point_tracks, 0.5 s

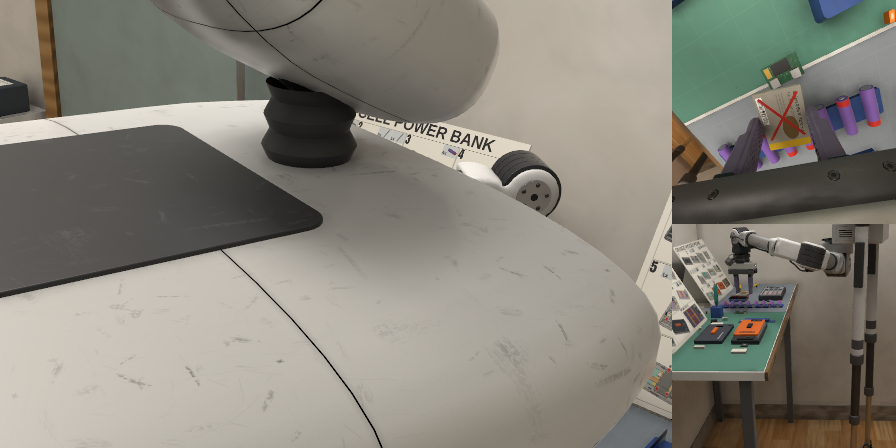R 196 165 1012, -3 92 38, 82 -19 55, 47. Base. Camera 1466, 3 -92 -38
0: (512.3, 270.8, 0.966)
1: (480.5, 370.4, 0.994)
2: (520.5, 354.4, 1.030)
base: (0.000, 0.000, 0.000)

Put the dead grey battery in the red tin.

0: (512.0, 270.6, 0.967)
1: (483.3, 368.9, 0.997)
2: (517.4, 355.3, 1.028)
base: (0.014, -0.036, 0.001)
